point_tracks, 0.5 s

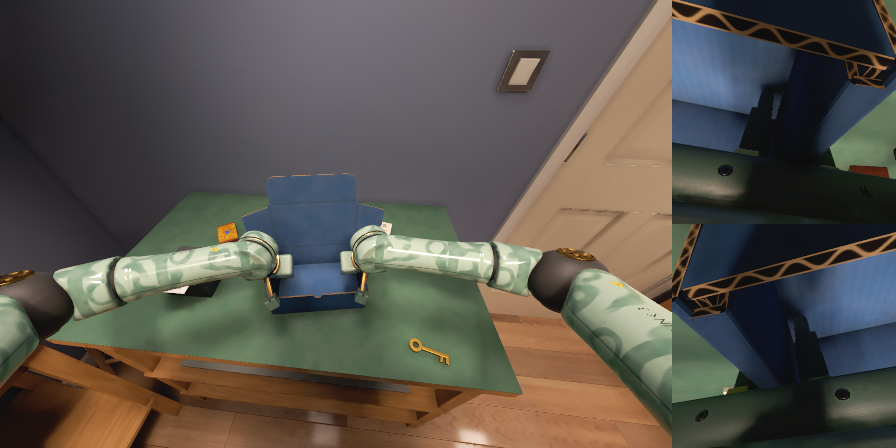R 61 129 628, -5 38 92, -100 4 -7, 20. L -159 140 616, -2 39 92, -100 6 -5, 21. Base. Camera 542, 0 -74 -67
0: (364.2, 258.9, 0.517)
1: (363.9, 268.6, 0.629)
2: (349.9, 269.4, 0.626)
10: (265.5, 264.5, 0.506)
11: (269.7, 274.6, 0.615)
12: (284.6, 273.5, 0.617)
base: (0.000, 0.000, 0.000)

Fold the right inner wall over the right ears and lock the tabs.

0: (364.1, 258.3, 0.515)
1: (364.3, 267.2, 0.628)
2: (350.3, 268.0, 0.626)
10: (266.3, 267.2, 0.512)
11: (270.1, 276.0, 0.622)
12: (284.8, 275.0, 0.624)
